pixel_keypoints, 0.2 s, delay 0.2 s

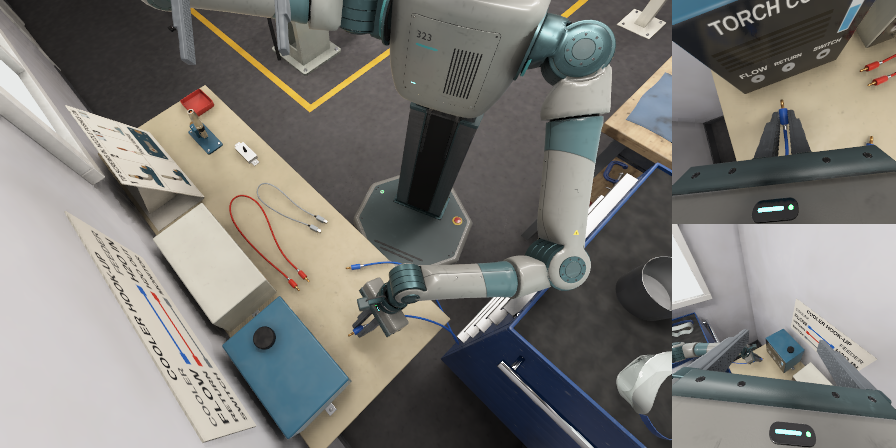R -142 -246 494, 6 99 11, -99 4 11, 128. L 65 281 947, -34 59 73, -48 -78 40, 16. Base. Camera 1862, -7 -43 -90

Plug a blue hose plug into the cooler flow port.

R390120501449230501348246501 L529656500512683491516692498 B500500500
